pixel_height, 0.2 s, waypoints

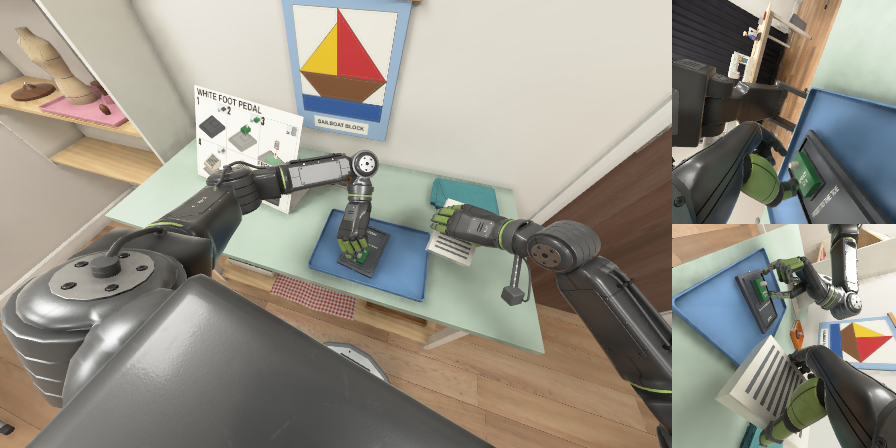R 301 467 313, 28 81 52, -89 1 46, 96, tips 14 -10 123, 21 102 125, 4 99 126, -13 99 123, -27 92 108. L 62 532 295, 37 87 -32, 58 5 81, 21, tips 15 -21 124, 15 -73 125, 6 -43 74, -10 -41 64, -22 -40 58. Base. Head 28 54. Camera 590, 0 81 59, 100 0 0

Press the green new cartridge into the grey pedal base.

R455231123500500500485t498540503i500485503m501478499r501491501l500501499 L359247074501490500499t500500500i500500500m500500501r500500501l500500501 B500500500 E500500
